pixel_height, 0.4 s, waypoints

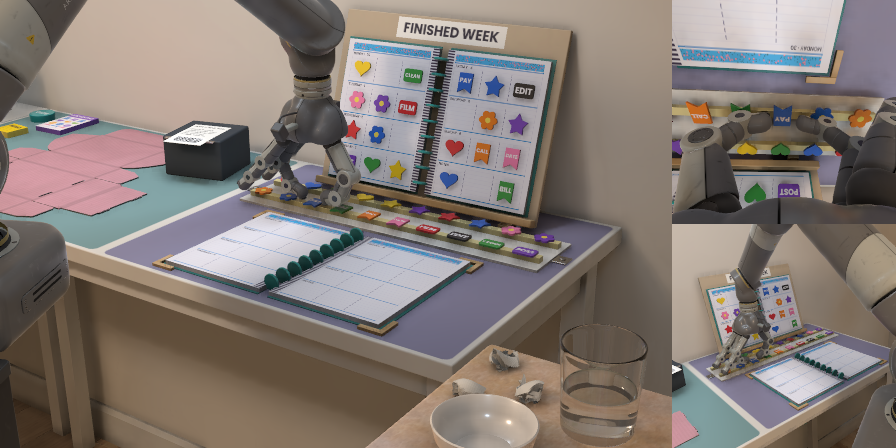R -48 568 1570, -2 100 1, -81 -2 59, 29, tips 0 -28 158, 30 124 158, 0 25 160, -30 124 158. Base. Camera 589, -1 36 93, 100 2 0

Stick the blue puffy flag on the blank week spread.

R313203013500500500499t500500500i500501499m500500500r500501499 B500500500
